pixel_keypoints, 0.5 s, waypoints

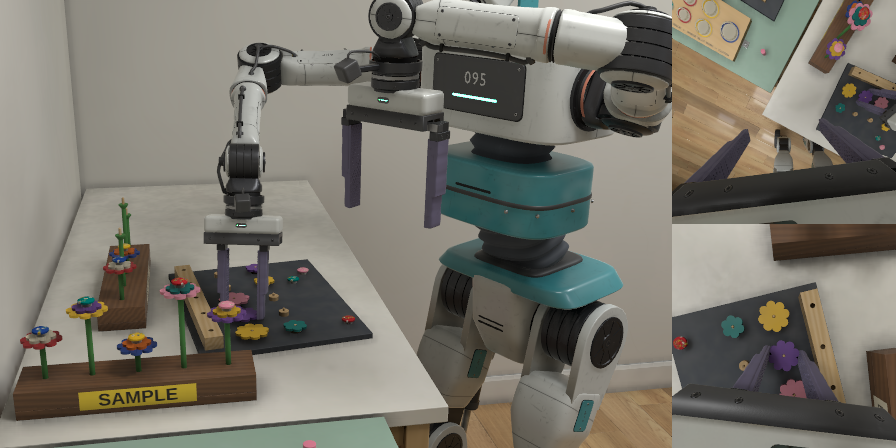R -162 151 1419, -2 100 10, -100 -3 6, 52. L 76 -22 1132, -1 95 30, -75 -21 63, 128. Camera 602, 1 -95 -30

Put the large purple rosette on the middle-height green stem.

R394474515408577513375572518 L556346500
